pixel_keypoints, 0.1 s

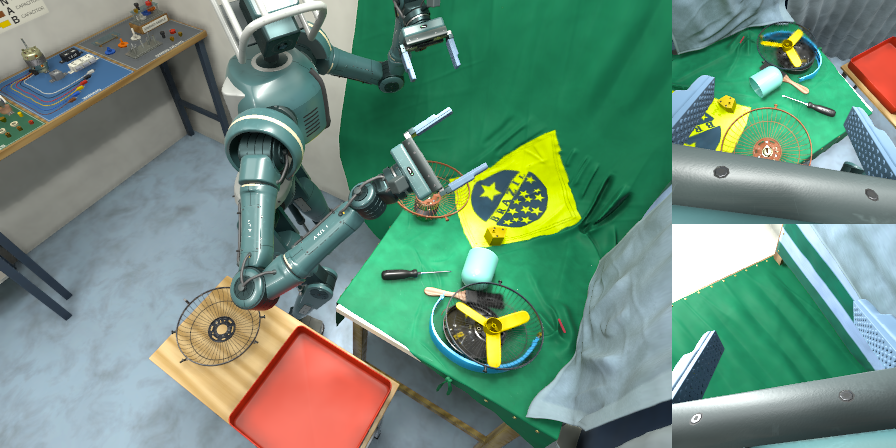R 232 -151 729, 81 -51 -29, 48 86 -16, 110. L 255 -399 1033, 30 95 -6, -95 30 -5, 110. Base. Camera 1820, -4 -62 -78

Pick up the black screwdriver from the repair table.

R580444539631369537650466559 L582205500
